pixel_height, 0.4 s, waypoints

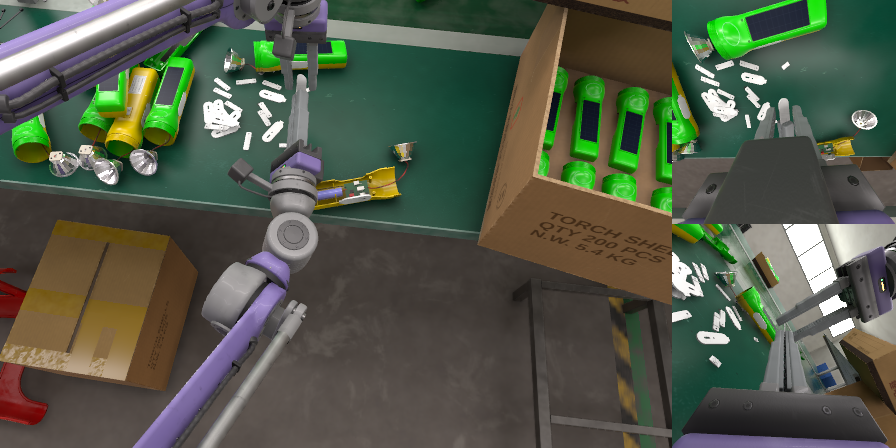R -44 597 471, 3 -1 100, 57 -82 -2, 1. L -43 586 501, 0 100 0, 100 0 -3, 25. Camera 677, 2 91 40, 100 -2 0

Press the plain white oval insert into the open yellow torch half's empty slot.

R299100080502500595499 L300081091500500500493
